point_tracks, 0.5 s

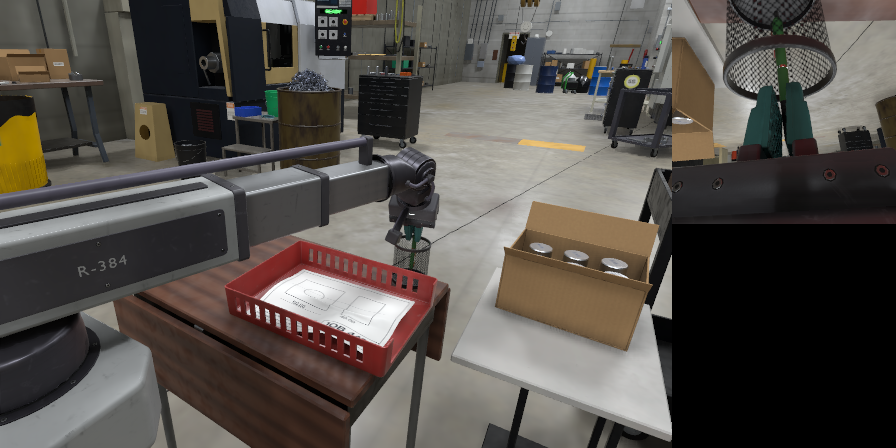R 174 17 915, 15 66 74, -93 -15 32, 8. Base. Camera 1184, 2 -92 -38
0: (412.8, 192.0, 0.827)
1: (419.7, 231.6, 0.911)
2: (407.0, 229.6, 0.920)
base: (0.000, 0.000, 0.000)

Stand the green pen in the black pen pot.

0: (412.3, 196.8, 0.829)
1: (417.5, 235.1, 0.915)
2: (408.5, 233.7, 0.922)
